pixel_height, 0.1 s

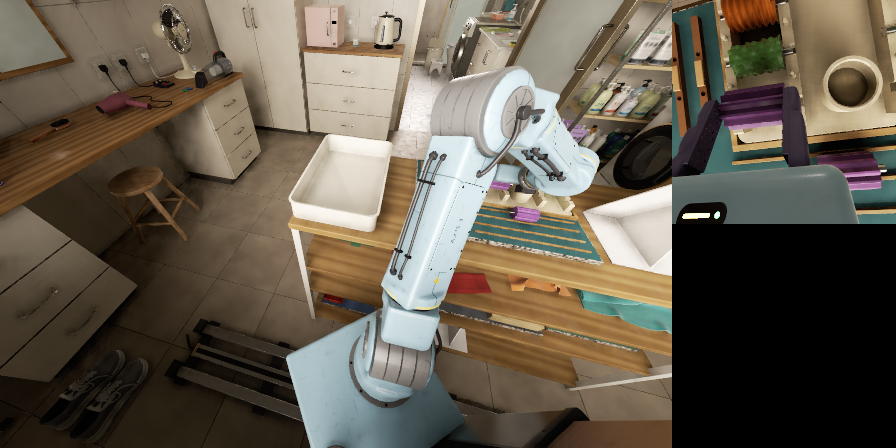R 514 401 533, 20 65 74, 97 0 -26, 55. Base. Camera 494, 0 75 66, 100 0 0

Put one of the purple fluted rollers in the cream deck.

R511179090500500500490 B500500500
